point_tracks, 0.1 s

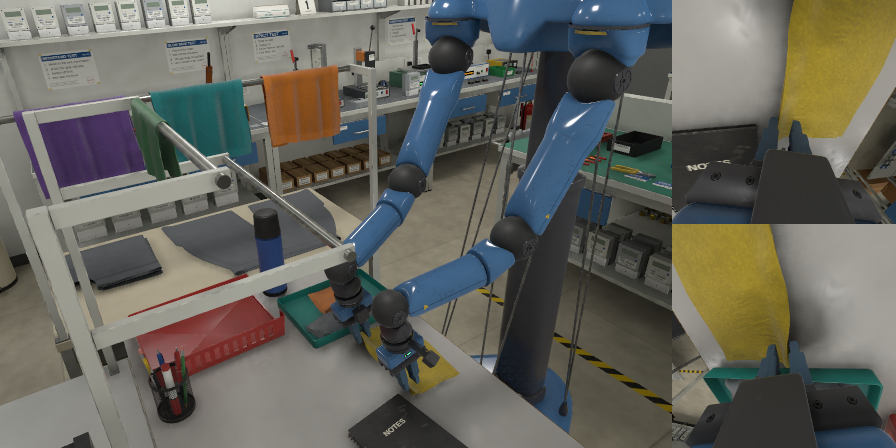R 65 280 1239, 25 81 54, -82 47 -32, 18. L 163 349 1089, 25 81 54, 82 -47 33, 19. Base. Camera 834, -5 -89 -45
0: (349.7, 298.9, 1.175)
1: (366.6, 328.9, 1.245)
2: (354.7, 337.0, 1.233)
10: (398.2, 342.5, 1.025)
11: (414.3, 373.8, 1.095)
12: (400.9, 383.7, 1.083)
base: (0.000, 0.000, 0.000)

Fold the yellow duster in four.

0: (348.0, 299.0, 1.171)
1: (364.9, 329.2, 1.242)
2: (351.9, 337.8, 1.228)
10: (396.0, 343.0, 1.021)
11: (411.9, 374.7, 1.091)
12: (398.4, 384.6, 1.078)
